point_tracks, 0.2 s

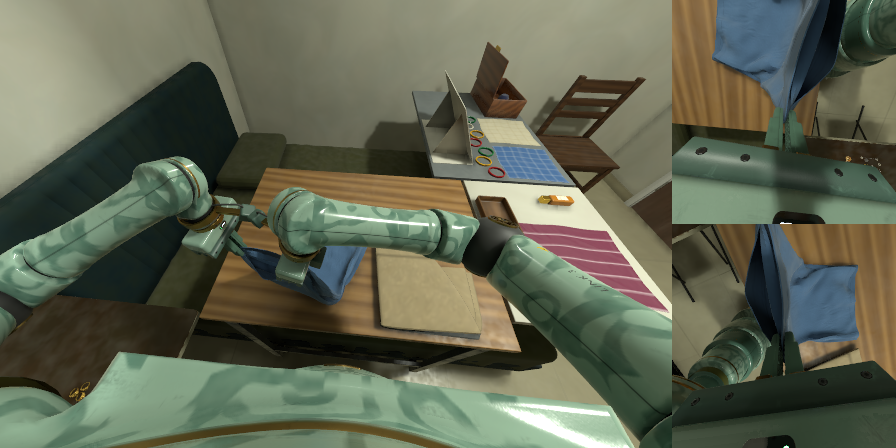R -81 94 483, -17 48 86, 25 -82 51, 5. L -220 56 511, 13 55 83, -26 82 -50, 5. Base. Camera 1476, 0 -61 -79
0: (299.3, 244.5, 0.380)
1: (295.3, 272.0, 0.477)
2: (299.2, 261.3, 0.490)
10: (206.7, 217.9, 0.411)
11: (235.6, 252.7, 0.504)
12: (241.0, 242.9, 0.517)
base: (0.000, 0.000, 0.000)

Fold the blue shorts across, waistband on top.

0: (304.4, 231.2, 0.400)
1: (299.6, 260.0, 0.497)
2: (303.2, 250.3, 0.509)
10: (215.9, 206.3, 0.432)
11: (241.7, 241.7, 0.525)
12: (246.6, 232.8, 0.537)
